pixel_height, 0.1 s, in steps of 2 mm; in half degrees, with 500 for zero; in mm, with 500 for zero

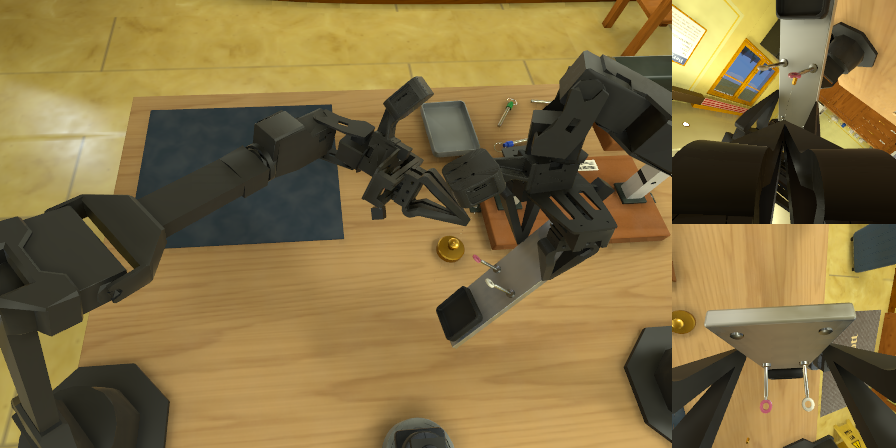R 243 441 201, 10 92 -37, 11 -38 -92, 60. L 162 429 244, 83 5 -55, 41 61 68, 0. Camera 1472, 3 88 47, 100 -3 0

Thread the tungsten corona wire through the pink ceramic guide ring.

R531253516500500500495 L460214522500500500500
